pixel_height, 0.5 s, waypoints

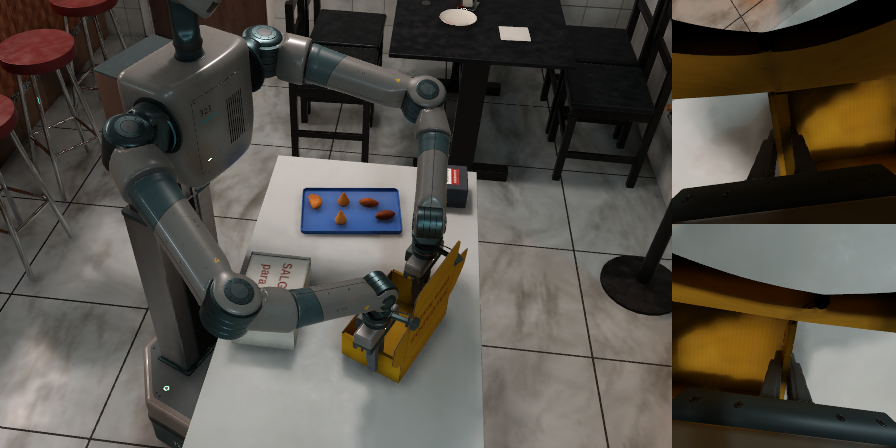R 98 1346 978, 1 100 1, -54 1 -84, 9. L 221 1333 1177, -1 100 -1, -53 -1 -85, 22. Base. Camera 1371, 0 67 74, 100 0 0

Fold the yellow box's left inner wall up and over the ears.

R372363019499498501491 L419295043501499499487 B500500500
